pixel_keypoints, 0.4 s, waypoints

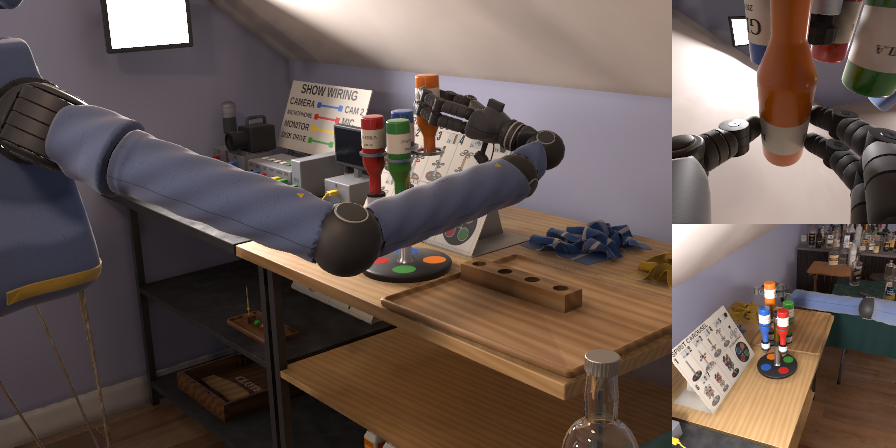R 200 -259 1938, -77 -44 46, -60 23 -76, 42, tips 0 -33 176, 15 33 178, -15 32 178. Base. Camera 663, -6 -96 -27

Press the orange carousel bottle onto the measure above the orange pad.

R644373506602336503591341509t500511497i500491498m500492498
